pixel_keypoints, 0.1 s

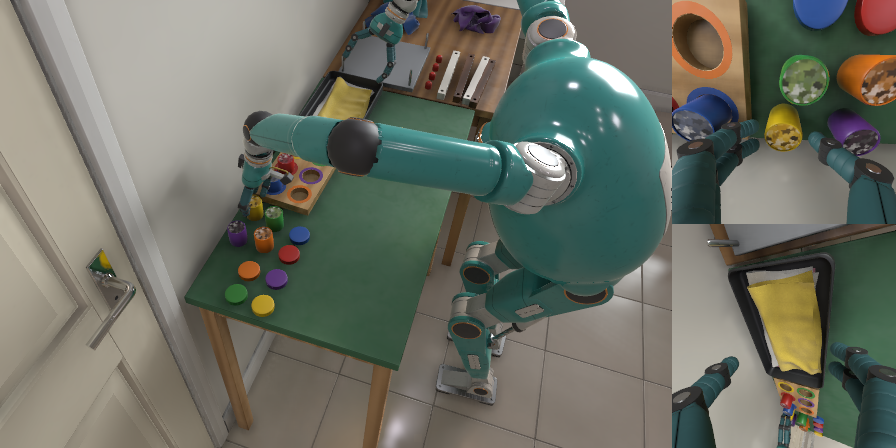R 79 -439 1525, -49 68 54, 82 58 1, 100, tips 0 -59 146, 12 58 147, -12 57 147. L -196 -56 1300, -19 58 79, -33 72 -61, 53, tips 0 36 145, 12 -35 146, -12 -35 147. Base. Camera 1009, 1 -65 -76

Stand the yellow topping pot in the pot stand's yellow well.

R551205500509242500546282500t500500500i500500500m500500500 L421417505410485503424450507t500500500i500500500m500499500 B500500500
